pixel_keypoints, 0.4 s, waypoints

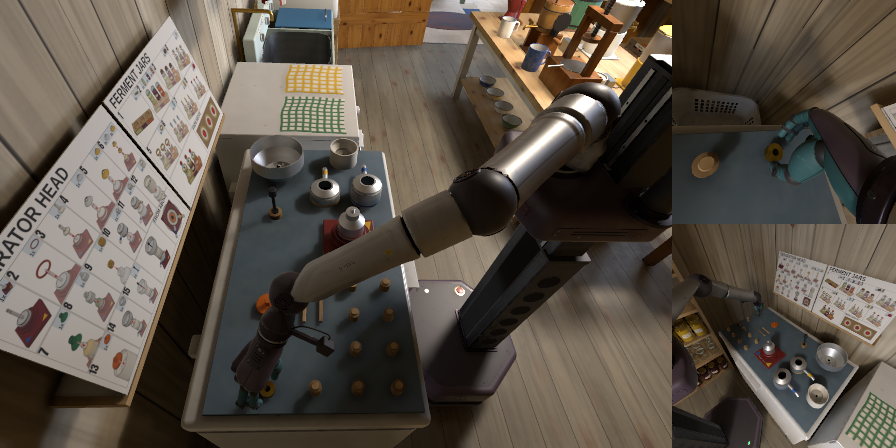R -144 333 700, -5 65 76, -57 61 -55, 41, tips 15 20 124, 23 76 125, 6 76 125, -10 40 65, -22 39 58. Base. Camera 801, 4 -64 -77

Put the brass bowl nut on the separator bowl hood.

R423716521441724520419765516t500497500i501501500m500501500r500500502l500500502 B500500500
